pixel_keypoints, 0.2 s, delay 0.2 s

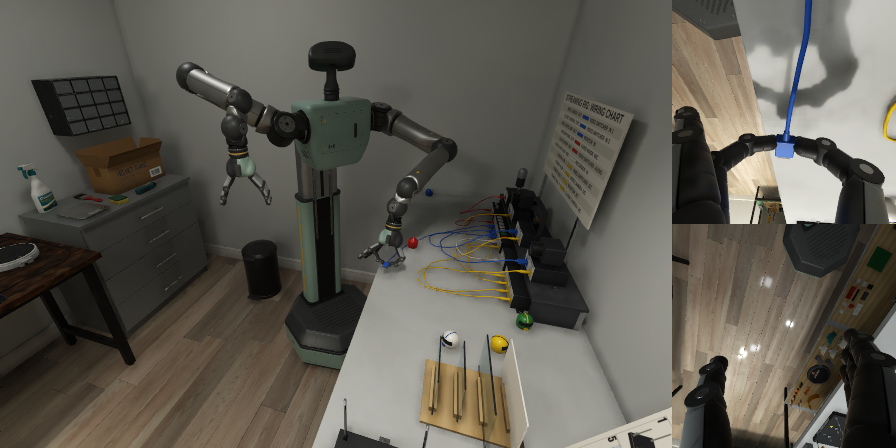R -299 -82 1069, 2 88 47, 99 -7 9, 126, tips 0 -75 145, 23 74 147, 0 74 147, -23 74 147. L 195 160 1251, -14 96 25, 90 23 -38, 15, tips 0 19 128, 23 -95 136, 0 -14 131, -23 -103 129. Base. Camera 764, -2 -89 -46

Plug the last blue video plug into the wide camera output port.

R404410500i500500500m500500500r500500500 L556505503553550505548548500t500491495i500495495m500518489r500500500 B500500500
